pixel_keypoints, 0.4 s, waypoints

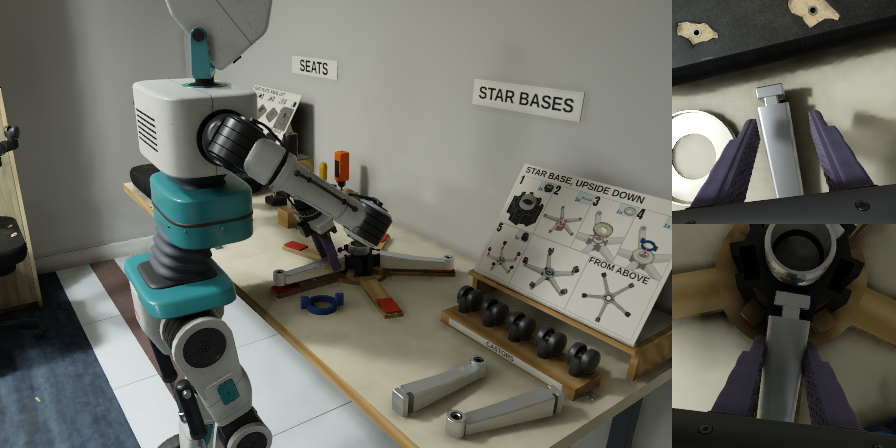R -13 107 1541, 30 80 52, 54 30 -78, 36. L -410 -133 2083, -19 75 63, 87 -17 46, 52. Base. Camera 692, 1 -94 -35

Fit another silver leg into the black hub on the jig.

R481508502490555499499564504 L393407500
